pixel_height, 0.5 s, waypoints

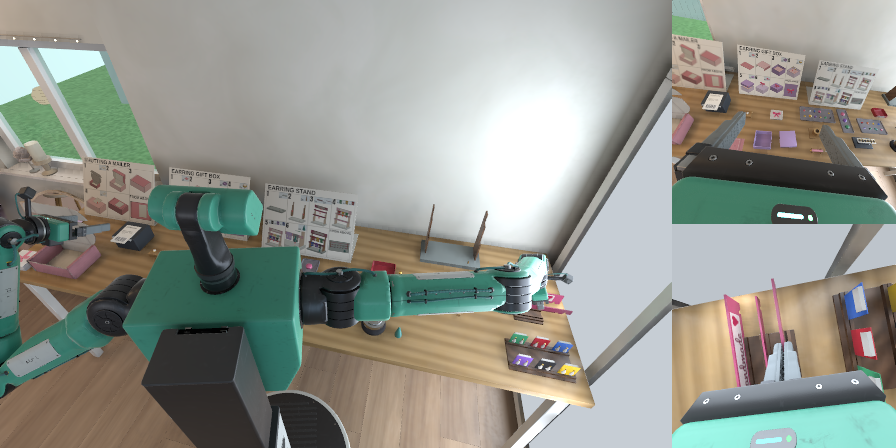R 712 1011 723, 41 91 -10, -24 0 -97, 3. L -712 607 726, 26 53 81, 95 1 -31, 110. Base. Camera 1096, -1 65 76, 100 2 0

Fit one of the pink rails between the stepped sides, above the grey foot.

R520277140500500500497 L087222488500500500500 B500500500
